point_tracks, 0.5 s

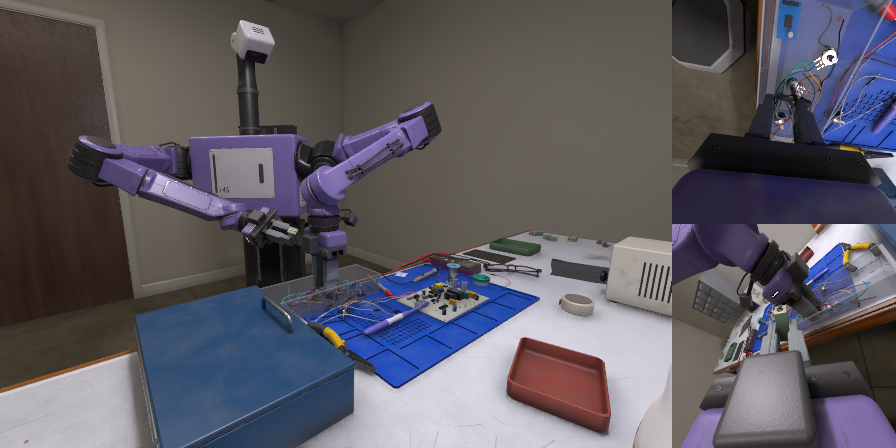R -108 30 749, 84 24 -49, -49 72 -50, 16. L -24 132 677, 1 98 19, 59 15 -79, 30. Camera 294, -1 -98 -19
0: (255.2, 223.6, 0.808)
1: (294.5, 230.0, 0.758)
2: (286.2, 240.9, 0.741)
10: (323.2, 229.5, 0.654)
11: (330.7, 286.5, 0.657)
12: (317.8, 279.6, 0.697)

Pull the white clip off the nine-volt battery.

0: (255.3, 223.6, 0.808)
1: (292.7, 232.4, 0.754)
2: (288.1, 238.4, 0.744)
10: (324.5, 211.5, 0.645)
11: (331.6, 269.3, 0.649)
12: (318.3, 263.3, 0.687)
